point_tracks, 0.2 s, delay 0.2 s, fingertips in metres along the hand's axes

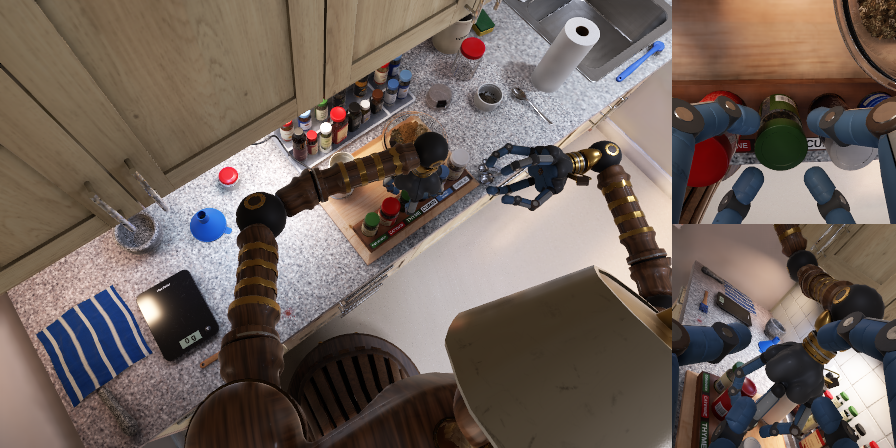R 408 -108 1107, -97 23 -11, -25 -90 34, 80, tips 0 -50 179, 50 0 179, 0 50 179, -50 0 179. L 217 -92 1301, 0 28 96, 15 -95 28, 60, tips 0 40 179, 40 0 178, 0 -40 179, -40 0 179. Base. Camera 1333, 3 -34 -94
0: (543.8, 169.3, 1.121)
1: (507.2, 197.4, 1.090)
2: (492.0, 162.2, 1.125)
3 thumb: (0.000, -0.050, 0.179)
4 index: (0.050, 0.000, 0.179)
5 middle: (0.000, 0.050, 0.179)
6 ring: (-0.050, 0.000, 0.179)
10: (416.8, 175.7, 1.186)
11: (410.8, 178.8, 1.312)
12: (407.9, 204.3, 1.290)
13 thumb: (0.000, 0.040, 0.179)
14 index: (0.040, 0.000, 0.178)
15 middle: (0.000, -0.040, 0.179)
16 ring: (-0.040, 0.000, 0.179)
base: (0.000, 0.000, 0.000)

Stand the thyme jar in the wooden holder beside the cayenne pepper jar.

0: (543.8, 169.3, 1.121)
1: (507.3, 197.4, 1.090)
2: (492.0, 162.2, 1.125)
10: (418.6, 171.7, 1.162)
11: (412.4, 175.2, 1.289)
12: (409.4, 201.2, 1.266)
13 thumb: (0.000, 0.039, 0.179)
14 index: (0.041, 0.000, 0.178)
15 middle: (0.000, -0.040, 0.178)
